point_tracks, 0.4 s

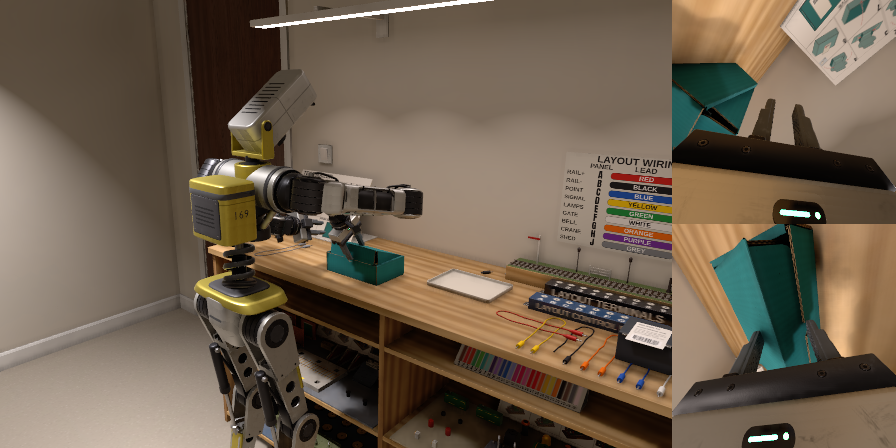R 66 87 1760, 37 72 58, -59 67 -45, 60. L -57 14 1878, 71 5 70, -19 -95 26, 25. Base. Camera 647, -1 -97 -26
0: (341.5, 223.2, 1.690)
1: (360.8, 240.4, 1.779)
2: (347.4, 256.6, 1.742)
10: (294.4, 225.1, 1.794)
11: (318.5, 220.9, 1.884)
12: (320.7, 232.7, 1.872)
base: (0.000, 0.000, 0.000)

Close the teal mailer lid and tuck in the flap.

0: (347.2, 219.8, 1.708)
1: (360.5, 245.8, 1.782)
2: (345.3, 256.3, 1.734)
10: (296.6, 221.4, 1.796)
11: (321.1, 218.3, 1.885)
12: (320.3, 231.1, 1.881)
